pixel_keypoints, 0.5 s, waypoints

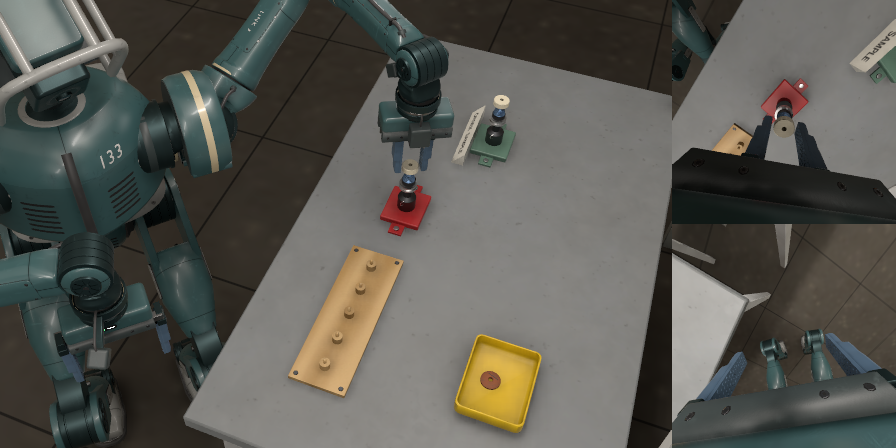R -296 184 1102, 0 65 76, -92 29 -25, 110. L 123 -101 1317, -1 65 76, 99 -9 9, 33. Base. Camera 1046, 0 -65 -76

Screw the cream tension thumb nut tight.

R268622500 L578326500578407499567409501 B500500500
